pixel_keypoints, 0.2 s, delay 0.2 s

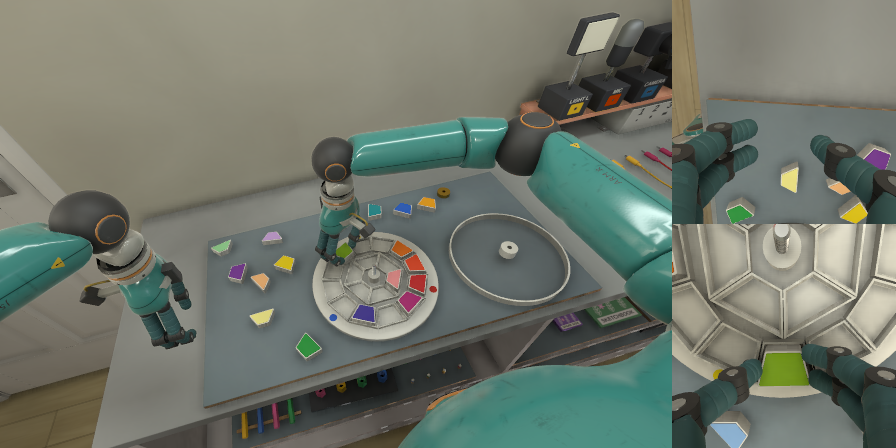R 17 56 689, 9 68 73, -69 57 -45, 33, tips 0 -26 146, 12 22 146, -12 27 146. L -253 156 533, 9 67 73, -26 -69 67, 42, tips 0 30 146, 12 -29 147, -12 -28 146. Base. Camera 591, -9 -67 -73

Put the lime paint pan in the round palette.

R502479501516525503498550499t500498500i500502500m500502500 L310579500349613503346666497t500500500i500500500m500500500 B500500500
